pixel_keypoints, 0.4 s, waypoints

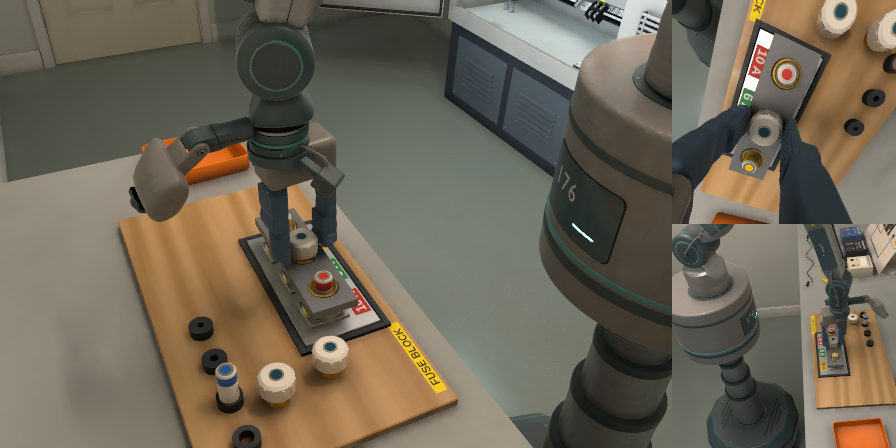R -60 30 777, 0 80 60, -86 31 -41, 43. Camera 566, 0 -80 -60

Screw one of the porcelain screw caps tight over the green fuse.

R457416488466520505457570474
